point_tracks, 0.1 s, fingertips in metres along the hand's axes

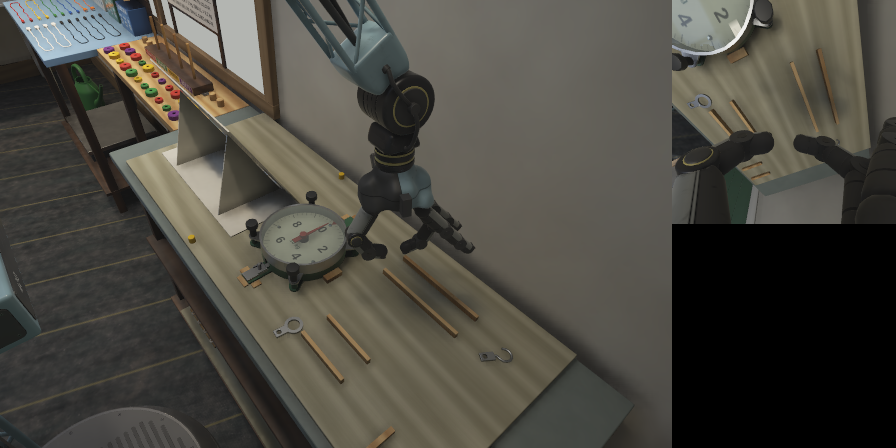R 101 50 754, 7 80 59, 98 -17 11, 23, tips 0 -24 158, 30 125 157, 0 22 160, -30 122 160. Camera 722, 1 -72 -69
0: (393.3, 193.7, 0.683)
1: (381.1, 253.6, 0.752)
2: (404.6, 249.3, 0.756)
3 thumb: (0.000, -0.024, 0.158)
4 index: (0.030, 0.125, 0.157)
5 middle: (0.000, 0.022, 0.160)
6 ring: (-0.030, 0.122, 0.160)

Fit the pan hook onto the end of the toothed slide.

0: (422.8, 217.7, 0.690)
1: (405.0, 273.2, 0.761)
2: (429.6, 275.5, 0.754)
6 ring: (-0.030, 0.125, 0.156)
